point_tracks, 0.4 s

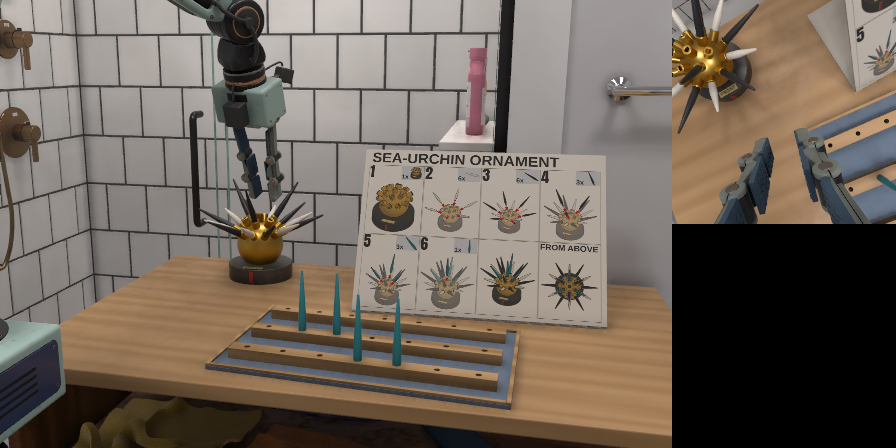R -119 -63 1197, 10 84 53, 90 15 -41, 26. Base. Camera 425, 0 -98 -22
0: (251.6, 118.5, 1.134)
1: (251.6, 183.1, 1.207)
2: (275.2, 186.7, 1.188)
base: (0.000, 0.000, 0.000)

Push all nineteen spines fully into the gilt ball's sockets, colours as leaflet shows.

0: (273.9, 145.9, 1.068)
1: (271.8, 218.2, 1.127)
2: (296.2, 221.7, 1.104)
